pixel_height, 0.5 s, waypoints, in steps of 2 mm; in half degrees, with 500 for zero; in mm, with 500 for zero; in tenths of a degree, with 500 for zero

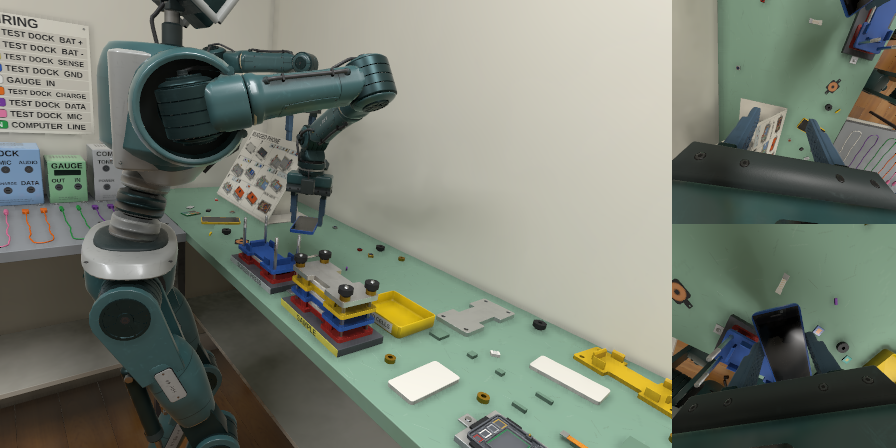R -41 320 1064, 1 100 1, 99 0 -11, 58. L -95 140 1322, 0 100 0, -80 0 -60, 65. Base. Camera 1269, 3 29 96, 99 -11 0

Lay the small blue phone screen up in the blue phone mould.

R268214484499417500490 L299136564 B499500500
